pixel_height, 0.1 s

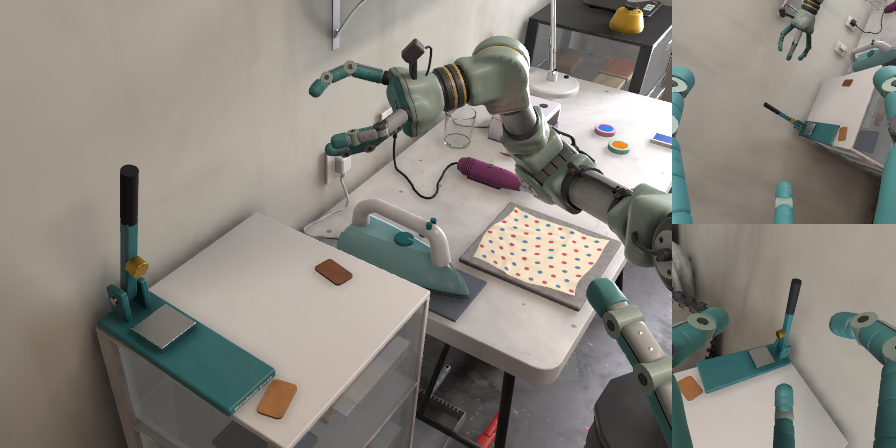R -2 441 815, -94 22 -25, -22 16 96, 86, tips 0 -56 147, 42 24 147, -42 24 147. L 171 359 299, -28 7 96, 88 42 23, 142, tips 0 82 147, 71 -41 147, -71 -41 147. Camera 792, 1 59 80, 100 -1 0

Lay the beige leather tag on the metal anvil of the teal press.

R317151308484513486482t500508500i490494491m510494491 L592395433
